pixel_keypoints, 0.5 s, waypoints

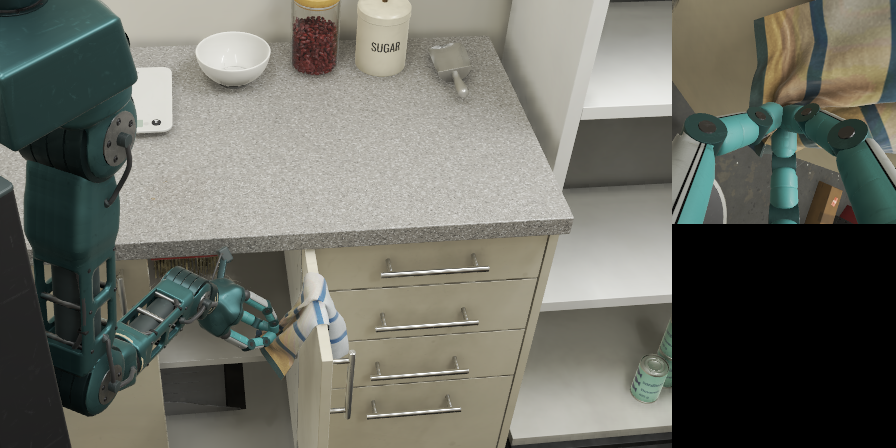R -113 178 1675, 67 40 63, 59 23 -78, 0, tips 0 -8 152, 3 2 152, -8 5 152. Camera 2040, 4 -75 -66

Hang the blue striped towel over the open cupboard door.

R381622502423650512444668491t500532476i465480462m537479464
